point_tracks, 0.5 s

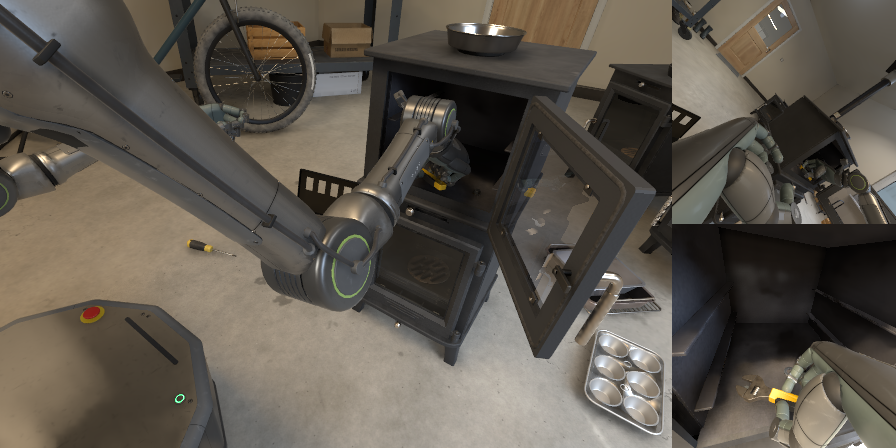R 205 -108 837, -21 48 85, 91 -22 35, 6, tips 21 38 128, 22 68 130, 8 54 73, -12 52 65, -27 51 59. L -228 -227 836, 81 37 -46, -59 46 -67, 19, tips 20 -30 128, 20 -82 130, 7 -51 88, -12 -48 78, -26 -47 71. Camera 921, 3 -81 -59
0: (448.9, 140.9, 0.735)
1: (419.4, 177.0, 0.833)
2: (428.6, 175.0, 0.842)
3: (0.021, 0.038, 0.128)
4: (0.022, 0.068, 0.130)
5: (0.008, 0.054, 0.073)
6: (-0.012, 0.052, 0.065)
7: (-0.027, 0.051, 0.059)
10: (202.2, 112.2, 0.891)
11: (229.0, 126.7, 0.823)
12: (242.2, 121.9, 0.849)
13: (0.020, -0.030, 0.128)
14: (0.020, -0.082, 0.130)
15: (0.007, -0.051, 0.088)
16: (-0.012, -0.048, 0.078)
17: (-0.026, -0.047, 0.071)

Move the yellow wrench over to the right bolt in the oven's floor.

0: (447.4, 145.7, 0.713)
1: (423.2, 180.8, 0.817)
2: (431.7, 180.3, 0.820)
3: (0.022, 0.050, 0.122)
4: (0.025, 0.056, 0.122)
5: (0.008, 0.054, 0.074)
6: (-0.012, 0.052, 0.066)
7: (-0.026, 0.050, 0.060)
10: (202.2, 112.3, 0.891)
11: (229.0, 126.7, 0.823)
12: (242.3, 121.9, 0.849)
14: (0.020, -0.082, 0.129)
17: (-0.026, -0.047, 0.070)
